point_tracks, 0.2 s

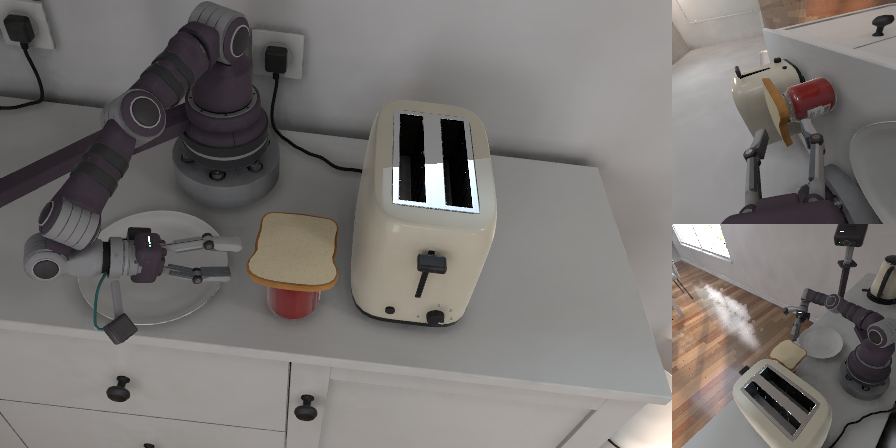R -135 42 699, 89 4 45, -36 69 63, 42. Camera 676, 9 -67 -74
0: (115.3, 256.7, 0.644)
1: (228.2, 241.0, 0.679)
2: (216.0, 274.8, 0.718)

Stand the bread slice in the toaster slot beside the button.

0: (133.4, 258.2, 0.655)
1: (243.6, 239.6, 0.686)
2: (232.7, 273.1, 0.727)
